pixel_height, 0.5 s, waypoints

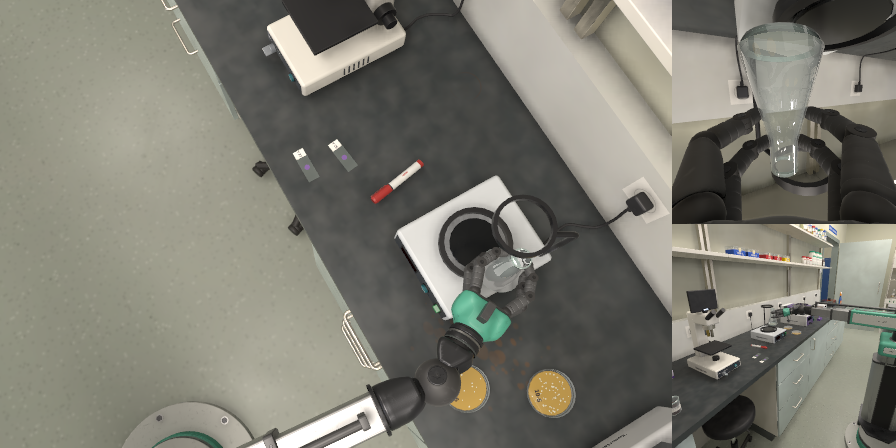R 303 984 160, 58 19 79, -80 0 59, 45, tips 18 -31 146, 18 30 146, -18 20 146, -18 -22 146. Camera 1181, 0 97 23, 100 0 0

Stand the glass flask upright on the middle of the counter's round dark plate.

R490234197500500501485t500512497i500482495m500483494r500517494
